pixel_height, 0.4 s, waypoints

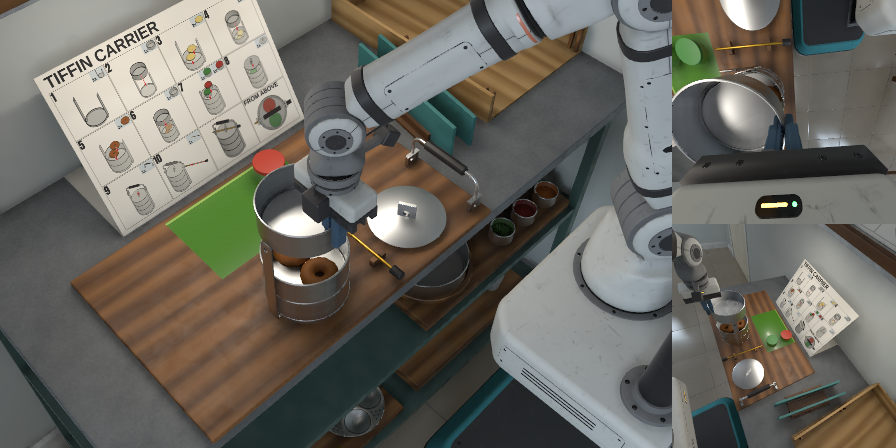R -2 886 677, 0 100 0, 69 0 -73, 4. Base. Camera 1105, 0 79 62, 100 0 0

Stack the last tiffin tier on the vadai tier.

R335257166500500500497 B500500500
